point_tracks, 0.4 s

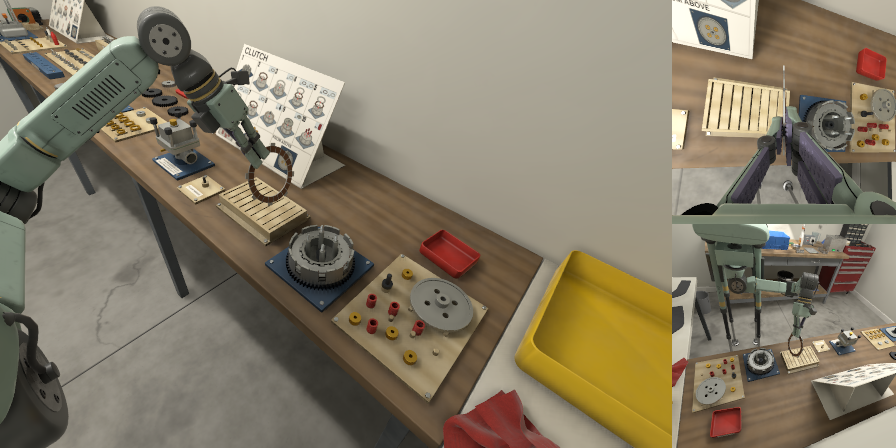R -163 -140 665, 37 56 74, 78 24 -58, 2. Base. Camera 547, 8 -75 -66
0: (217.2, 105.2, 0.577)
1: (251.5, 153.4, 0.672)
2: (258.6, 154.7, 0.659)
base: (0.000, 0.000, 0.000)

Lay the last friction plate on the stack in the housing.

0: (214.7, 135.4, 0.561)
1: (269.9, 176.0, 0.626)
2: (275.4, 171.7, 0.612)
